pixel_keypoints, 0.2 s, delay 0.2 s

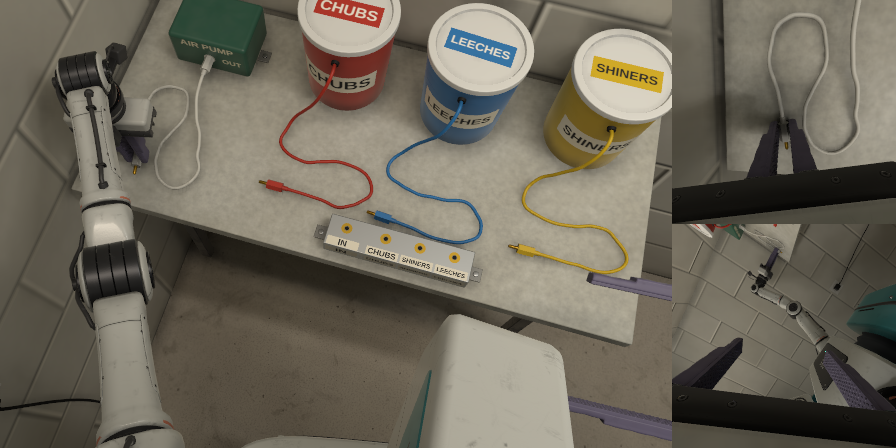R 274 129 709, -97 -21 15, -20 98 5, 128. L -358 -125 1164, -1 32 95, 100 5 -1, 16. Base. Camera 1065, 0 -35 -94

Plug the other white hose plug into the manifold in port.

R858714500 L278340475306383480295382480 B500500500
